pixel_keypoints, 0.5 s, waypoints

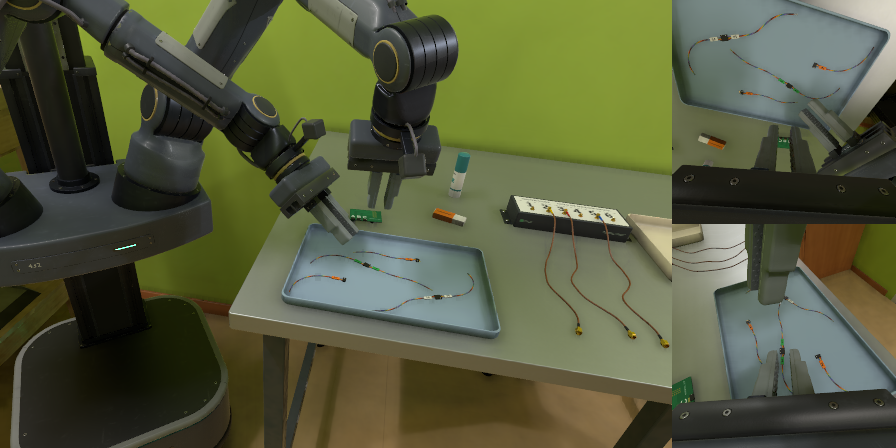R 16 13 669, 66 75 3, -46 43 -77, 13. L 64 -37 622, -8 63 77, -100 -7 -5, 13. Camera 416, 8 -85 -53

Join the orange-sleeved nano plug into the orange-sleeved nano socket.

R417446435481517460474534456 L543389555545475555562487523
